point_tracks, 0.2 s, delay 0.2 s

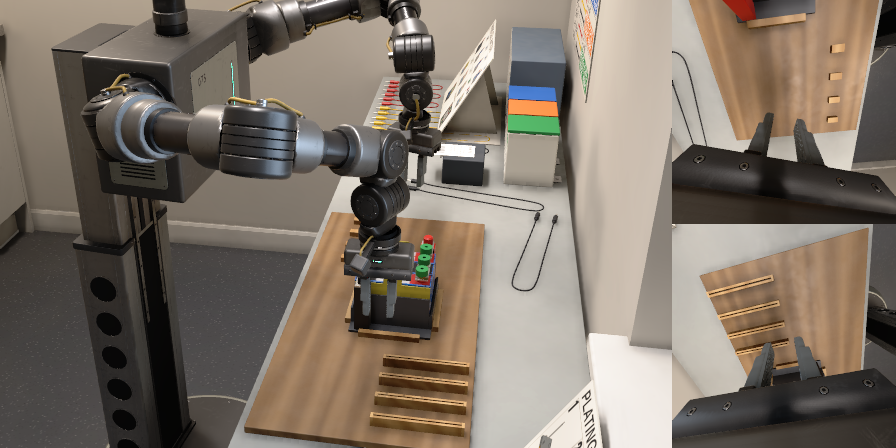R 72 143 1458, 1 88 48, -98 -8 16, 30. L 170 -100 1907, 0 88 47, -87 -23 44, 30. Base. Camera 1009, -1 -88 -48
0: (378.5, 245.9, 1.400)
1: (391.9, 308.3, 1.454)
2: (363.0, 305.5, 1.462)
10: (413.2, 127.7, 1.850)
11: (401.0, 175.6, 1.918)
12: (421.2, 180.3, 1.896)
base: (0.000, 0.000, 0.000)

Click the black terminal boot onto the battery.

done
